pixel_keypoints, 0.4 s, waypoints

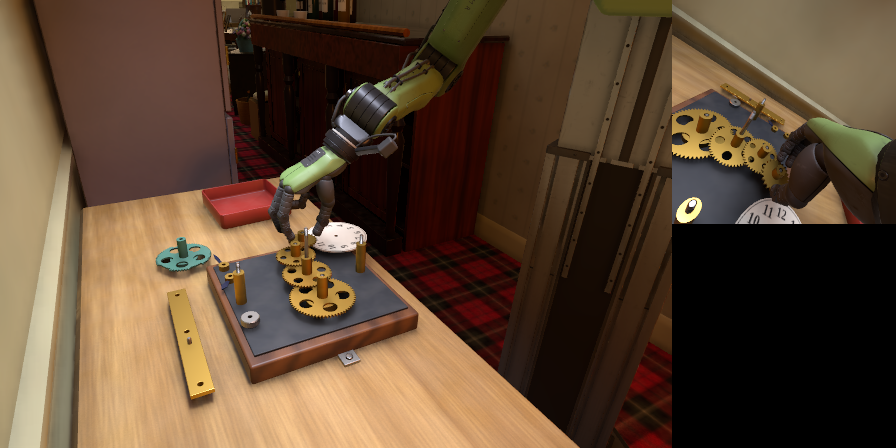R -54 10 750, -8 90 42, -94 7 -33, 32, tips 15 23 124, 24 70 125, 6 71 125, -10 40 66. Base. Camera 430, 1 -90 -44

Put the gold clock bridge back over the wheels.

R460384459475491465436495458t500494500i500506500m500505500r500500499 B500500500
